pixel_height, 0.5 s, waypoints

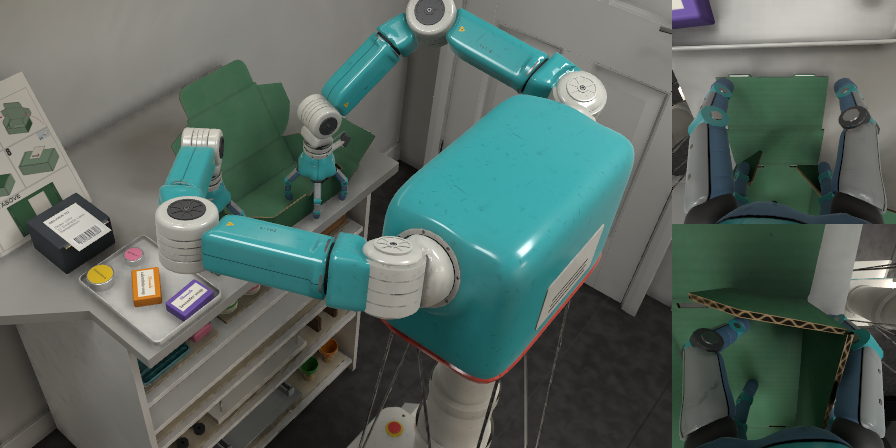R -5 1151 1260, -2 100 1, 6 1 -100, 97, tips 0 -54 123, 57 0 123, 0 56 123, -55 0 123. L -212 1123 1120, 0 100 0, -100 0 -5, 126, tips 0 73 123, 73 0 123, 0 -73 123, -73 0 123. Base. Camera 1164, 2 70 71, 100 -3 0

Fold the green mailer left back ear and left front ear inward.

R315197003499500497501t500499500i500500500m500500500r499500501 L236211041500500500499t500500500i500500500m500500500r500500500 B500500500
